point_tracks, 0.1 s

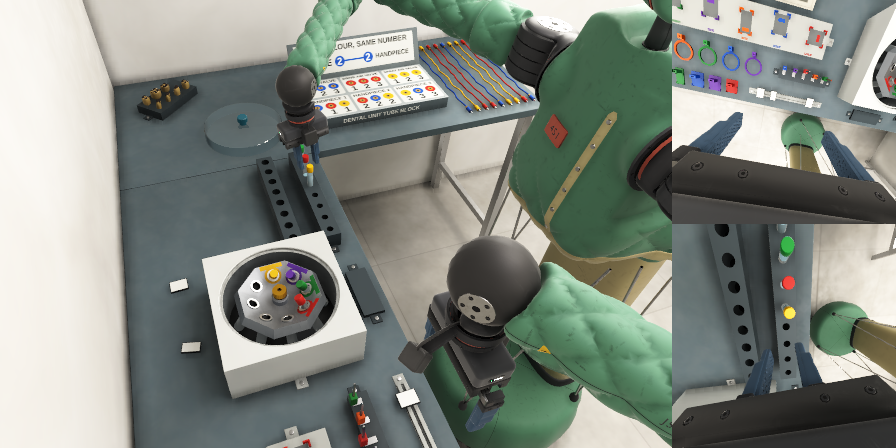R -69 -156 1226, 8 69 72, 87 -40 28, 31. L 151 198 638, -2 69 73, -31 -69 65, 110. Base. Camera 947, 2 -69 -73
0: (300.6, 119.3, 1.140)
1: (297.8, 163.8, 1.219)
2: (316.1, 156.3, 1.234)
10: (472.3, 327.0, 0.550)
11: (430.0, 334.3, 0.680)
12: (477.0, 425.2, 0.595)
base: (0.000, 0.000, 0.000)

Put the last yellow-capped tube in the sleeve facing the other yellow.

0: (305.6, 112.3, 1.173)
1: (300.2, 156.3, 1.250)
2: (316.9, 148.7, 1.270)
10: (472.3, 326.4, 0.551)
11: (430.1, 334.0, 0.680)
12: (477.1, 424.7, 0.596)
